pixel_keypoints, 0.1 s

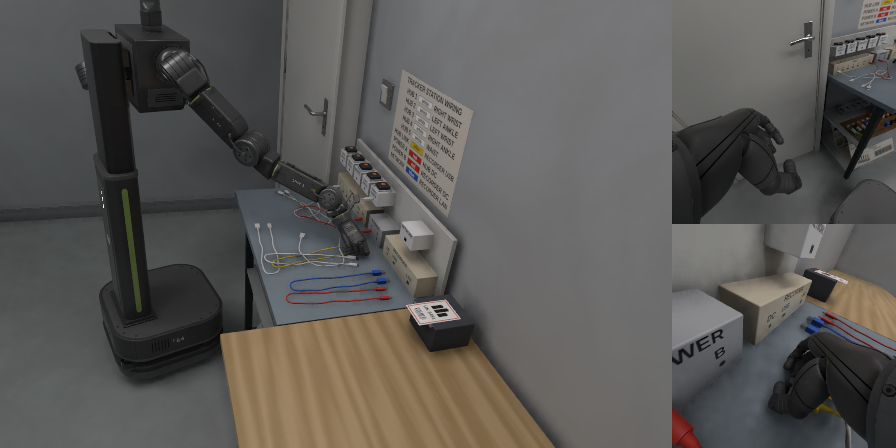R 86 89 1571, 28 73 63, 43 48 -76, 10, tips 14 24 90, 14 56 92, 5 36 63, -8 34 55, -18 33 50. L -614 -504 2097, 8 100 -1, -95 7 -32, 15, tips 14 -20 90, 14 -58 91, 6 -37 62, -8 -34 56, -18 -33 50. Base. Camera 843, 10 -86 -49

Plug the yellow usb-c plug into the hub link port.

R514500498t500500500i500500500m500500499r500500500l501500499 L353280500t500500500i500499501m500500499r500500500l500500500 B500500500
